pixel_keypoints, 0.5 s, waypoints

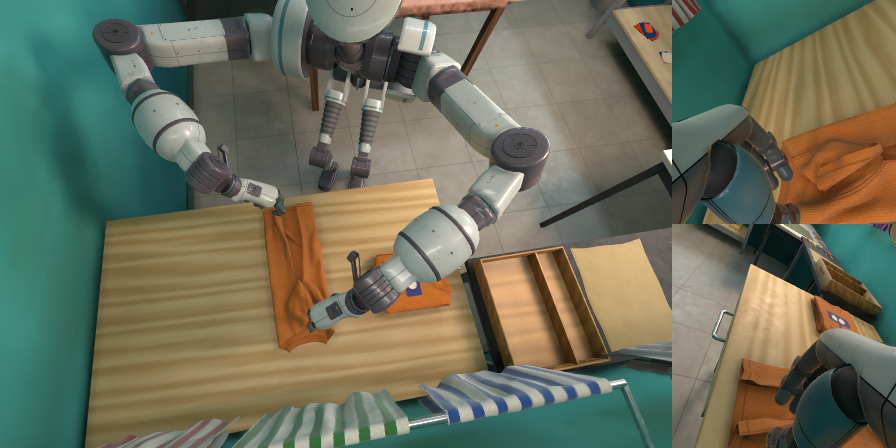R -220 -58 991, -4 32 95, 98 18 -2, 27, tips 21 34 153, 30 81 155, 6 81 155. L -26 257 877, -3 34 94, 87 -46 19, 27, tips 21 -34 153, 30 -81 154, 6 -82 155. Base. Camera 1814, 3 -33 -94

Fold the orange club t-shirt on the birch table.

R430453501425473501448477502t500485500i500516500m500516500 L490626500498623501482638499t500500500i500500500m500500500 B500500500
